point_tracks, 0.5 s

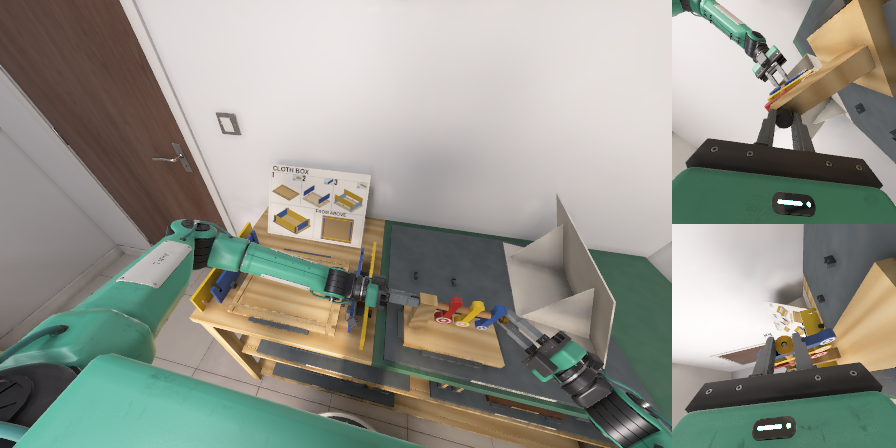R 420 233 549, -46 -55 69, -1 79 62, 25. L 201 199 588, 97 16 -17, 17 -1 99, 23. Base. Camera 721, 0 -73 -68
0: (563.4, 367.2, 0.466)
1: (510.8, 313.3, 0.535)
2: (501.9, 322.9, 0.563)
10: (366.1, 289.1, 0.608)
11: (410.3, 296.2, 0.609)
12: (413.0, 301.7, 0.567)
base: (0.000, 0.000, 0.000)

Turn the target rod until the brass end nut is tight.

0: (563.6, 367.3, 0.465)
1: (508.5, 315.9, 0.542)
2: (504.5, 320.2, 0.555)
10: (366.2, 289.1, 0.609)
11: (409.7, 298.6, 0.614)
12: (413.8, 299.9, 0.562)
